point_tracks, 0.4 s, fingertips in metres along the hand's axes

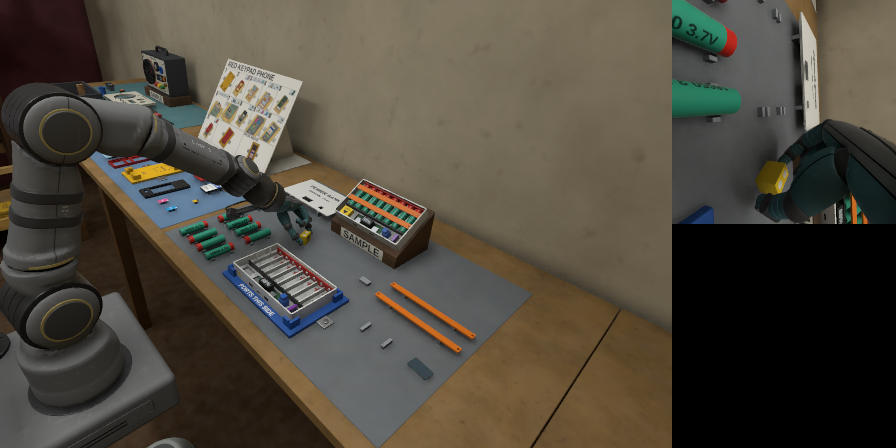R -72 25 899, 44 86 26, 38 -45 81, 22, tips 13 15 104, 13 63 105, 6 36 62. Base. Camera 508, 6 -85 -52
0: (278.1, 187.7, 0.867)
1: (299.1, 238.4, 0.882)
2: (307.4, 229.8, 0.916)
3 thumb: (0.013, 0.015, 0.104)
4 index: (0.013, 0.063, 0.105)
5 middle: (0.006, 0.036, 0.062)
base: (0.000, 0.000, 0.000)

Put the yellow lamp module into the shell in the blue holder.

0: (294.5, 182.8, 0.844)
1: (299.9, 236.5, 0.880)
2: (308.1, 227.7, 0.914)
